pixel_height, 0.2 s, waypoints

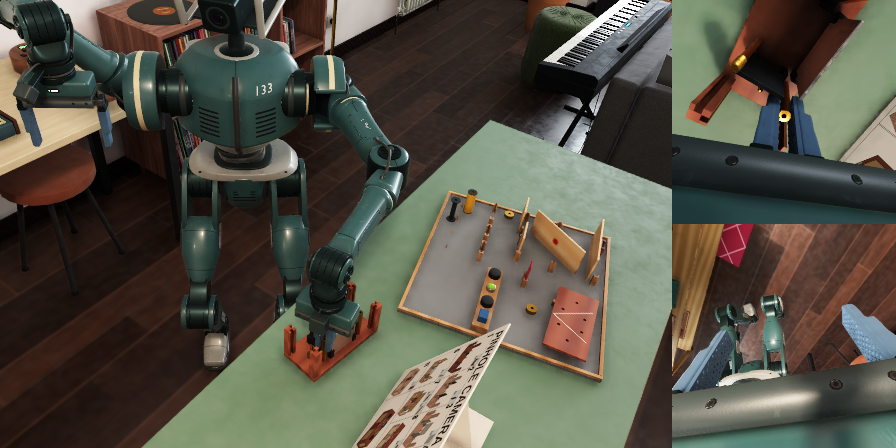R -430 582 867, 0 100 0, -100 0 -10, 110. L 40 905 691, 0 100 0, 91 0 -41, 10. Base. Camera 976, 5 65 76, 100 -7 0

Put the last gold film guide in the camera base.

L323343066500500500490 B500500500
